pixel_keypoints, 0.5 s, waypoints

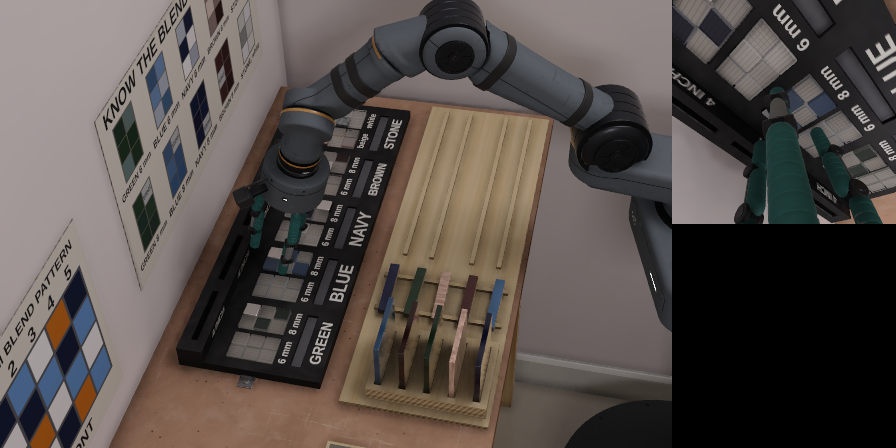R -94 39 1776, -19 65 74, 95 32 -4, 62. Base. Camera 1309, -6 -71 -70

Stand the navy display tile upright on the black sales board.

R450396459402458462475494461 B500500500
